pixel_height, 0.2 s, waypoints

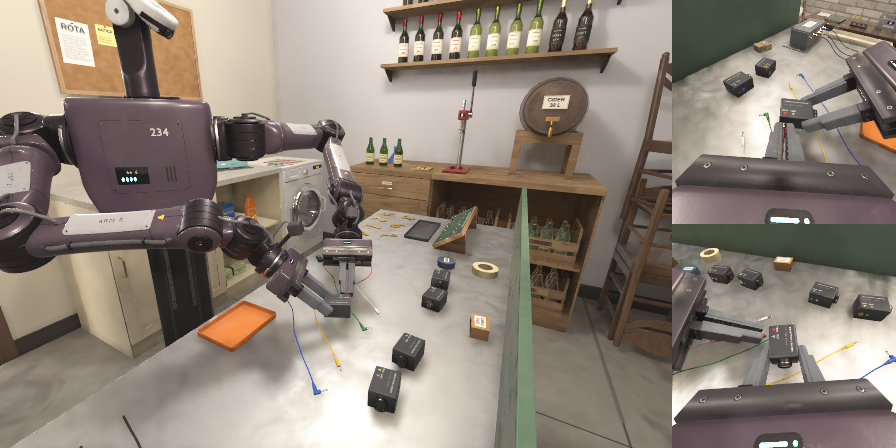R -17 352 553, 76 64 -4, -5 0 -100, 39. L 26 349 595, -3 52 -85, -100 0 4, 4. Camera 400, 0 32 95, 100 -1 0

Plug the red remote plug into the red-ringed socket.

R326300048501498500461 L346290051500500500496
